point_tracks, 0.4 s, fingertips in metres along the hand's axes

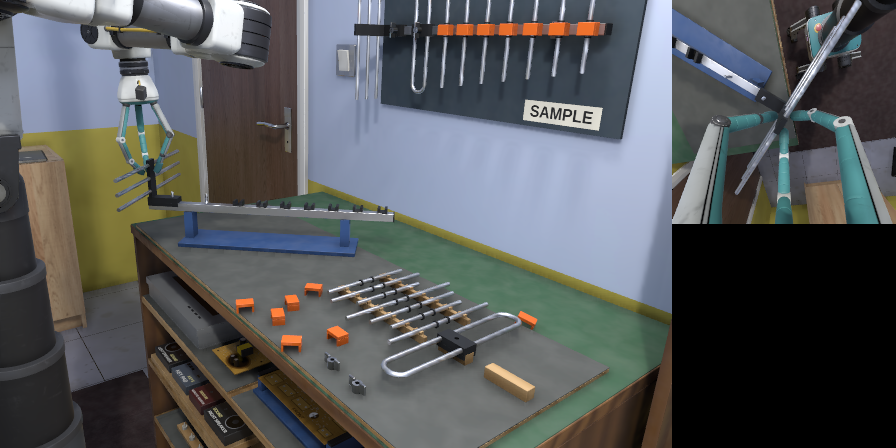R -423 -126 1236, 4 95 30, -99 1 11, 23, tips 0 -18 200, 15 9 200, -15 9 200. Base. Camera 453, 2 -95 -32
0: (139.8, 113.3, 1.201)
1: (156.8, 167.0, 1.234)
2: (138.7, 167.4, 1.239)
3 thumb: (0.000, -0.018, 0.200)
4 index: (0.015, 0.009, 0.200)
5 middle: (-0.015, 0.009, 0.200)
base: (0.000, 0.000, 0.000)

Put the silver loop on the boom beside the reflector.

0: (141.2, 93.0, 1.176)
1: (158.5, 148.3, 1.210)
2: (140.3, 148.7, 1.215)
